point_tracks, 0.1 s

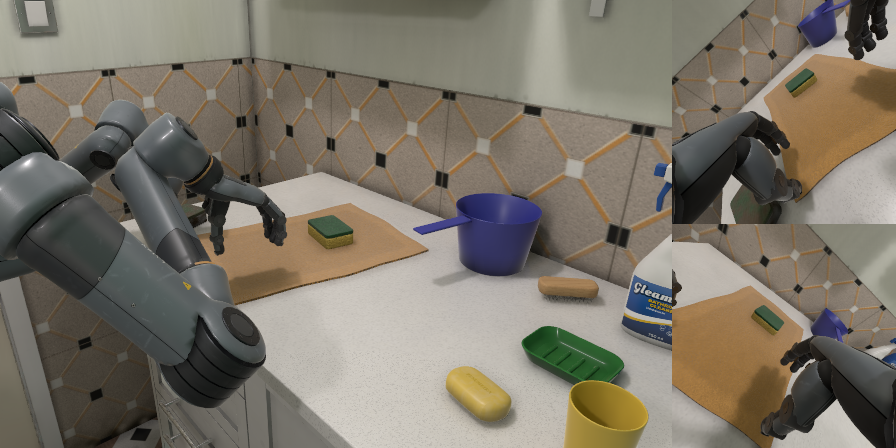R -157 27 931, 4 91 41, 87 -23 44, 78, tips 17 -1 123, 28 94 125, 6 94 124, -17 94 121. L -287 -23 1092, 3 91 42, -86 23 -45, 48, tips 17 -15 124, 26 -79 125, 6 -79 124, -15 -79 121. Camera 1398, 0 -92 -40
0: (237.1, 173.0, 0.881)
1: (217.5, 245.8, 0.909)
2: (270.7, 231.8, 0.952)
3: (0.017, -0.001, 0.123)
4: (0.028, 0.094, 0.125)
5: (0.006, 0.094, 0.124)
6: (-0.017, 0.094, 0.121)
10: (185.4, 154.9, 1.042)
11: (177.2, 215.4, 1.077)
12: (209.9, 208.0, 1.107)
13: (0.017, -0.015, 0.124)
14: (0.026, -0.079, 0.125)
15: (0.006, -0.079, 0.124)
16: (-0.015, -0.079, 0.121)

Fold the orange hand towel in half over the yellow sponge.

0: (226.6, 184.2, 0.870)
1: (206.9, 257.7, 0.897)
2: (261.4, 243.2, 0.940)
4: (0.027, 0.094, 0.124)
10: (185.4, 154.9, 1.043)
11: (177.1, 215.4, 1.077)
12: (210.0, 207.9, 1.108)
13: (0.017, -0.014, 0.124)
15: (0.006, -0.079, 0.125)
16: (-0.016, -0.080, 0.121)
